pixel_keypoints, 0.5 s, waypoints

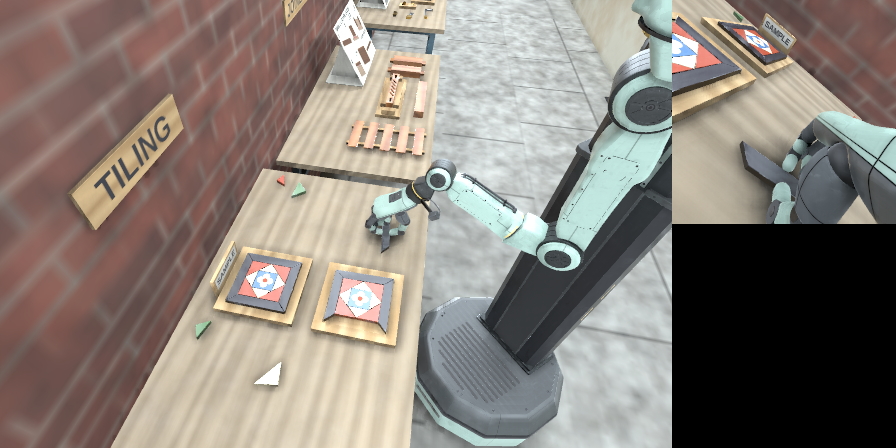R 150 29 1179, 0 68 74, -99 -9 8, 8, tips 22 36 129, 24 73 131, 8 53 82, -13 50 73. Base. Camera 894, 0 -68 -74

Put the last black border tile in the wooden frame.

R549473436548516442542517439t500510495i502490495m500501497r500501498 B500500500
